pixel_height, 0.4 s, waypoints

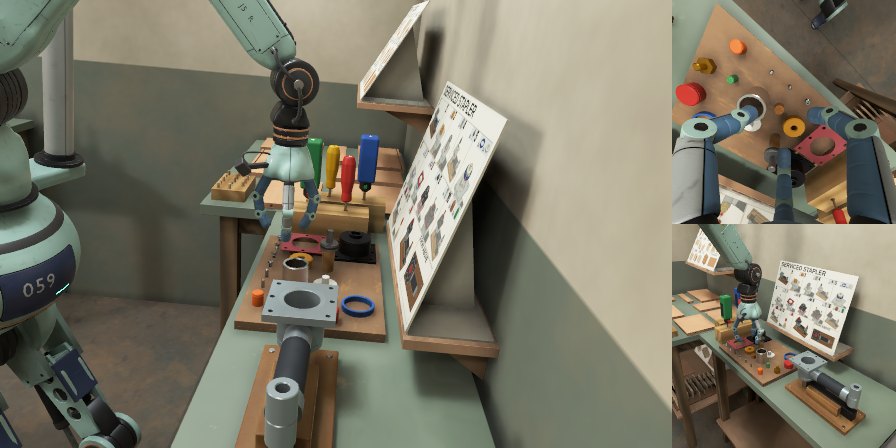R -64 347 856, -1 100 -1, -11 1 99, 63, tips 0 -42 147, 33 19 147, -33 19 147. Base. Camera 466, 3 37 93, 100 -8 0

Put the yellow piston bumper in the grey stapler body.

R299243064501491500489t500505500i499499500m501499500 B500500500
